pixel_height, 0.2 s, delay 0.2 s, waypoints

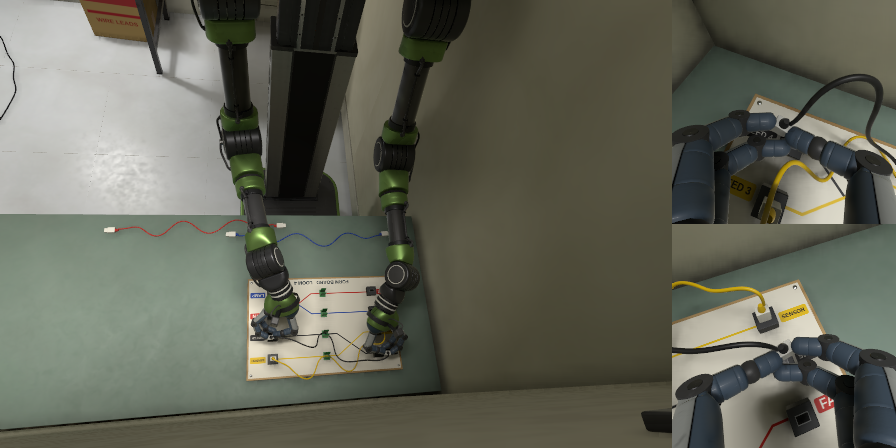R 23 1106 167, -18 77 -61, -98 -5 22, 0, tips 0 -10 129, 12 15 131, -12 -2 127. L 345 1110 133, 26 69 -67, -93 -1 -37, 1, tips 0 10 129, 12 -15 132, -12 -1 127. Base. Camera 1162, 16 89 42, 98 -18 0

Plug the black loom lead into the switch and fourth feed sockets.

R273333058491511487500t500511495i500478482m500497497 L379349056494490510499t500493495i500511495m500500500 B500500500
